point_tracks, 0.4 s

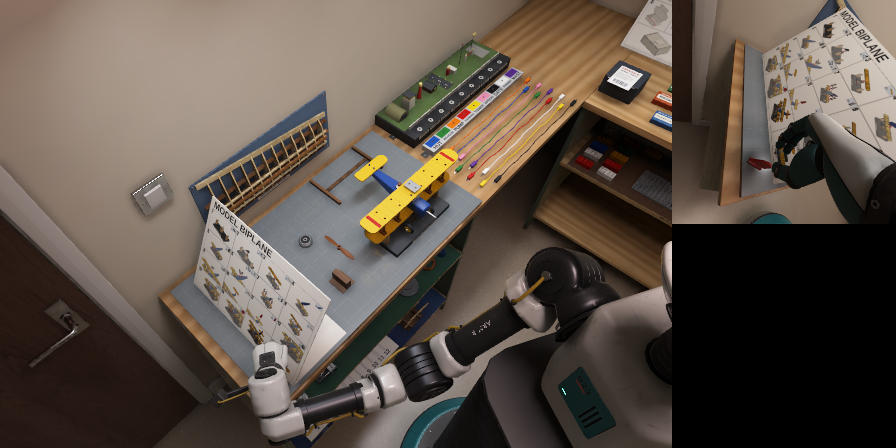R -157 349 1129, 5 57 82, -25 -79 56, 19, tips 15 30 124, 24 64 125, 6 64 125, -10 41 66, -21 39 60. Base. Camera 2071, -4 -57 -82
0: (259.2, 353.5, 1.031)
1: (270.0, 379.0, 1.118)
2: (267.2, 363.0, 1.140)
3: (0.015, 0.030, 0.124)
4: (0.024, 0.064, 0.125)
5: (0.006, 0.064, 0.125)
6: (-0.010, 0.041, 0.066)
7: (-0.021, 0.039, 0.060)
base: (0.000, 0.000, 0.000)

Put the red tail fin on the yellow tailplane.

0: (260.2, 359.1, 1.039)
1: (270.5, 383.9, 1.127)
2: (268.1, 367.8, 1.149)
3: (0.015, 0.029, 0.124)
5: (0.006, 0.063, 0.125)
